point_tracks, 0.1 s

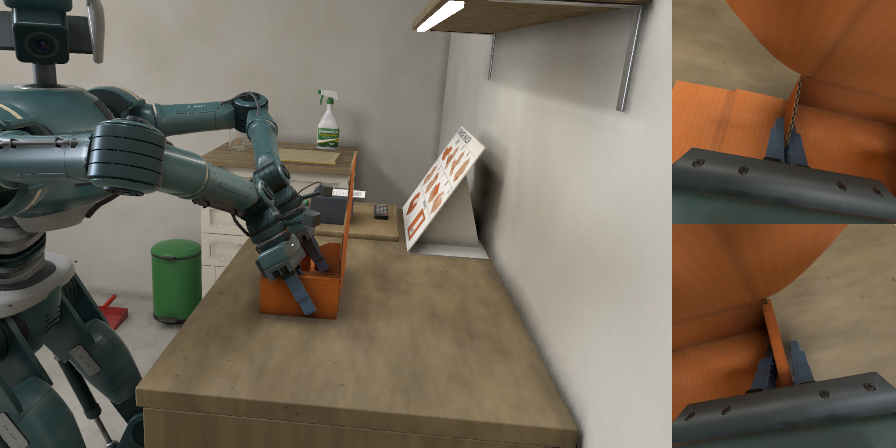R -46 140 1025, 47 88 8, -13 16 -98, 19. L -27 86 1230, 50 84 20, -8 27 -96, 3. Base. Camera 449, 5 -96 -28
0: (275.4, 243.4, 1.016)
1: (310.5, 300.2, 1.044)
2: (306.5, 306.8, 1.006)
10: (292.8, 215.4, 1.206)
11: (321.5, 265.8, 1.220)
12: (322.6, 262.1, 1.241)
base: (0.000, 0.000, 0.000)

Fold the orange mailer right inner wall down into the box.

0: (275.8, 250.9, 1.019)
1: (310.6, 307.8, 1.045)
2: (306.9, 314.1, 1.009)
10: (292.5, 217.9, 1.210)
11: (321.2, 267.9, 1.224)
12: (322.2, 264.7, 1.243)
